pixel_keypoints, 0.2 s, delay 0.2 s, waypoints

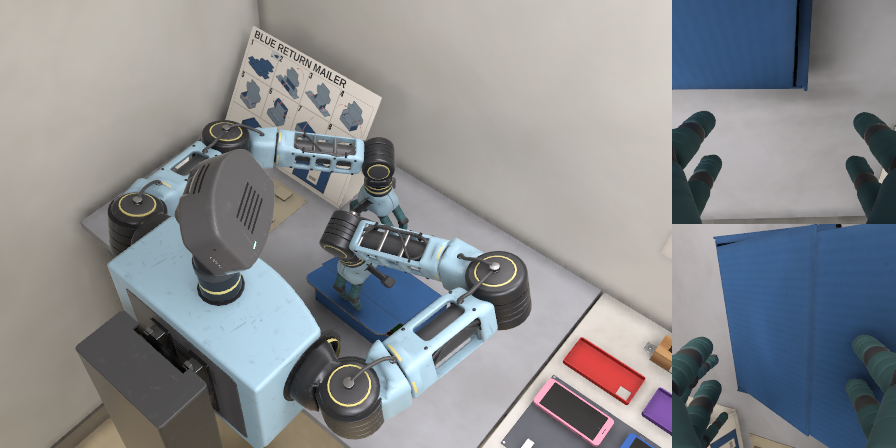R 66 109 1510, 24 41 88, -65 74 -17, 99, tips 18 -58 131, 19 57 131, -19 57 131, -19 -58 131. L 95 2 1690, 4 60 80, -73 -53 44, 98, tips 19 57 131, 19 -57 131, -19 -57 131, -19 57 131. Base. Camera 1410, 0 -64 -77

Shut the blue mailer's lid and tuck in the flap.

R513583525545578524506648523t500499500i500503500m500501500r500500500 L556483490535510492578555490t500500500i500500500m500500500r500500500 B500500500
